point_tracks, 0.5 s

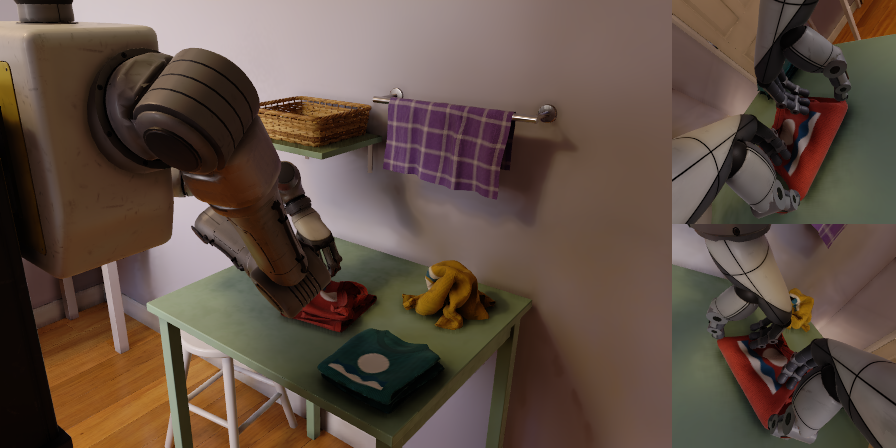R -101 145 1281, 0 93 36, 100 3 -7, 44, tips 14 21 134, 24 81 135, 7 81 135, -11 81 131. L -45 112 1379, 13 85 51, -59 -34 73, 43, tips 14 -21 134, 25 -80 136, 6 -80 135, -11 -81 131. Base. Camera 662, 0 -93 -36
0: (288.8, 237.9, 1.238)
1: (276.4, 286.5, 1.283)
2: (304.3, 287.5, 1.278)
3: (0.014, 0.021, 0.134)
4: (0.024, 0.081, 0.135)
5: (0.007, 0.081, 0.135)
6: (-0.011, 0.081, 0.131)
10: (308.9, 227.1, 1.318)
11: (309.4, 263.8, 1.402)
12: (324.1, 274.2, 1.356)
13: (0.014, -0.021, 0.134)
14: (0.025, -0.080, 0.136)
15: (0.006, -0.080, 0.135)
16: (-0.011, -0.081, 0.131)
base: (0.000, 0.000, 0.000)

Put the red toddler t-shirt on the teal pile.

0: (288.2, 247.2, 1.253)
1: (276.1, 294.9, 1.298)
2: (303.5, 295.9, 1.294)
4: (0.024, 0.080, 0.135)
5: (0.006, 0.080, 0.135)
10: (311.0, 233.6, 1.336)
11: (308.6, 271.9, 1.413)
12: (323.0, 281.9, 1.367)
14: (0.025, -0.081, 0.136)
15: (0.006, -0.080, 0.136)
